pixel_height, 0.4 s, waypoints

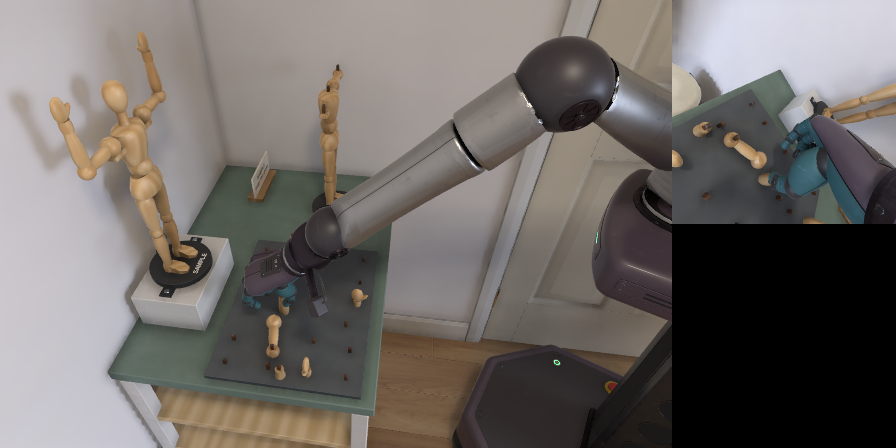R -127 665 522, -1 97 26, -100 1 -7, 24, tips 15 20 124, 15 74 125, 6 44 74, -10 40 66, -22 39 60. Camera 745, -1 67 74, 100 1 0

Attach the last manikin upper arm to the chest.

R272320026500501501499t500500500i500500500m500500500l500500499
